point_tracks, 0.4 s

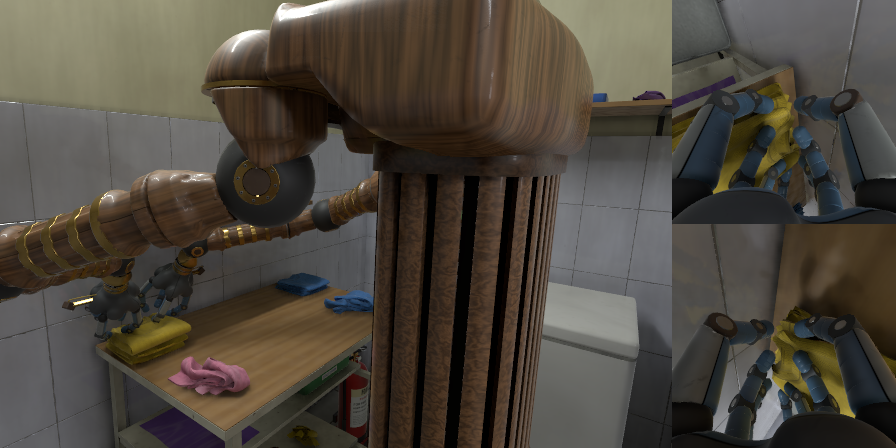R -578 278 1270, -56 77 31, 25 51 -82, 42, tips 0 -31 179, 31 0 179, 0 31 179, -31 0 179. L -655 298 1163, -35 73 59, -93 -36 -11, 41, tips 0 31 179, 31 0 179, 0 -30 179, -31 0 179. Base. Camera 592, 3 -98 -17
0: (172.0, 282.2, 1.234)
1: (157.3, 302.7, 1.296)
2: (154.9, 316.0, 1.245)
3: (0.000, -0.031, 0.179)
4: (0.031, 0.000, 0.179)
5: (0.000, 0.031, 0.179)
6: (-0.031, 0.000, 0.179)
10: (114.4, 298.7, 1.093)
11: (103.2, 320.3, 1.160)
12: (123.8, 327.2, 1.166)
13: (0.000, 0.031, 0.179)
14: (0.031, 0.000, 0.179)
15: (0.000, -0.030, 0.179)
16: (-0.031, 0.000, 0.179)
base: (0.000, 0.000, 0.000)

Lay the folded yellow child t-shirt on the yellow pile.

0: (172.1, 282.6, 1.233)
1: (157.2, 303.8, 1.292)
2: (155.1, 315.5, 1.247)
3: (0.000, -0.027, 0.179)
4: (0.026, 0.000, 0.179)
5: (0.000, 0.027, 0.179)
6: (-0.026, 0.000, 0.179)
10: (115.0, 299.3, 1.093)
11: (105.5, 321.4, 1.160)
12: (122.5, 327.0, 1.166)
13: (0.000, 0.026, 0.179)
14: (0.027, 0.000, 0.179)
15: (0.000, -0.024, 0.179)
16: (-0.026, 0.000, 0.179)
